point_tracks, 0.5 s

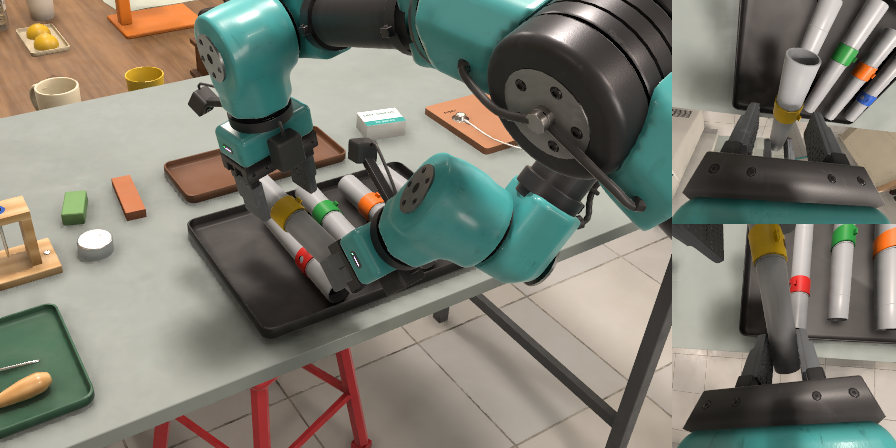R 14 46 851, -48 32 82, 75 -34 57, 31. L -64 -37 883, 15 76 64, 77 -49 41, 56. Camera 616, 2 -82 -57
0: (407.8, 230.9, 0.753)
1: (330.8, 273.3, 0.837)
2: (364.4, 256.3, 0.866)
10: (257.2, 101.4, 0.806)
11: (305.1, 175.2, 0.898)
12: (252.2, 206.7, 0.867)

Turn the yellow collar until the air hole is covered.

0: (356.6, 220.7, 0.770)
1: (306.0, 263.9, 0.866)
2: (320.3, 257.9, 0.876)
10: (177.9, 102.2, 0.745)
11: (252.0, 173.2, 0.845)
12: (163.2, 224.1, 0.799)
